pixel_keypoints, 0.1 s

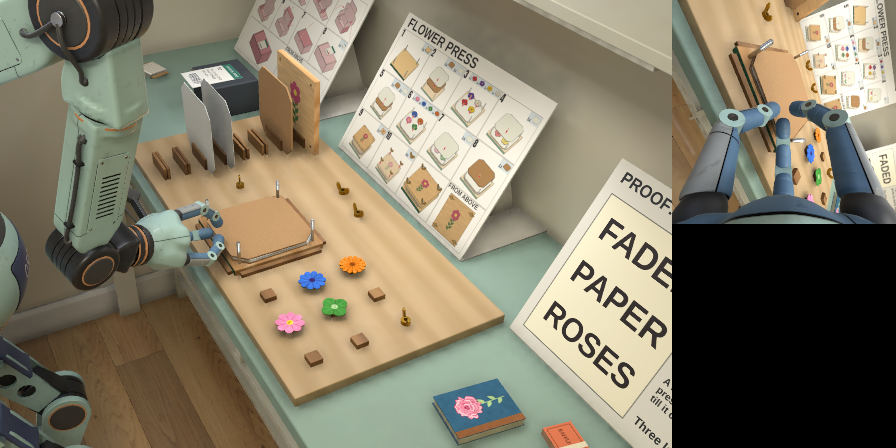R -198 14 1261, 56 -11 82, 81 -14 -57, 12, tips 0 -14 147, 13 8 147, -12 6 146. Base. Camera 1632, 3 -81 -59

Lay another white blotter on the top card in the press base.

R322501491368484493385479491t500500500i500500500m499502501 B500500500
